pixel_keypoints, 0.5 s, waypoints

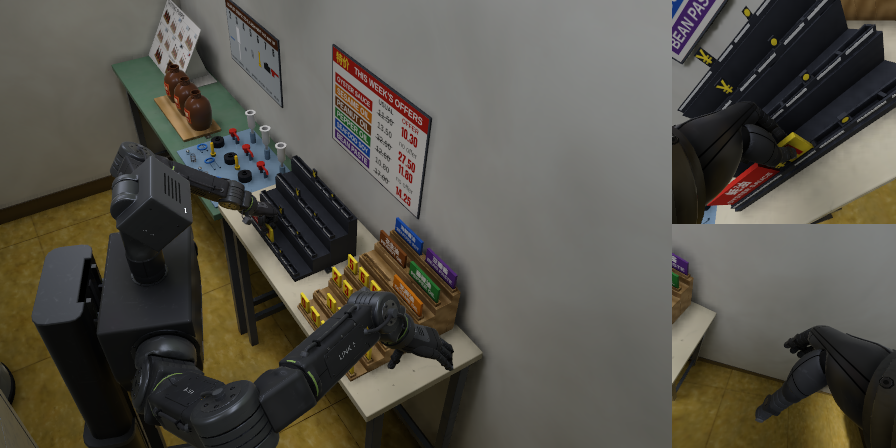R 152 253 1121, -1 74 67, 98 -12 14, 81, tips 13 -10 103, 18 89 104, 3 90 105, -11 90 102, -24 88 86. L -210 17 1892, 2 73 68, -85 37 -38, 0, tips 13 -32 105, 14 -49 106, 6 -36 59, -8 -34 52, -18 -33 48. Base. Camera 1344, 0 -74 -67

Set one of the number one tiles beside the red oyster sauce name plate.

R587641500 L429464501t501499499i500502500m500500500r500501501l500500500 B500500500
